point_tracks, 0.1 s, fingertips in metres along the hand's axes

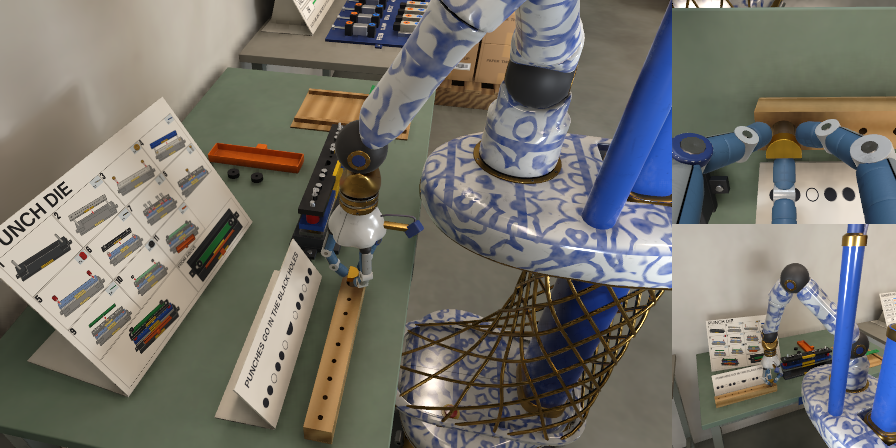R 32 81 882, -1 75 66, -67 48 -56, 22, tips 0 -19 146, 16 10 147, -16 10 146. Base. Camera 1530, 0 -75 -66
0: (356.7, 217.1, 0.803)
1: (361.7, 263.7, 0.894)
2: (345.8, 276.8, 0.871)
3 thumb: (0.000, -0.019, 0.146)
4 index: (0.016, 0.010, 0.147)
5 middle: (-0.016, 0.010, 0.146)
base: (0.000, 0.000, 0.000)

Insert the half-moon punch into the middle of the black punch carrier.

0: (356.7, 217.1, 0.803)
1: (360.2, 264.8, 0.892)
2: (347.3, 275.5, 0.873)
3 thumb: (0.000, -0.015, 0.146)
4 index: (0.012, 0.007, 0.147)
5 middle: (-0.012, 0.007, 0.146)
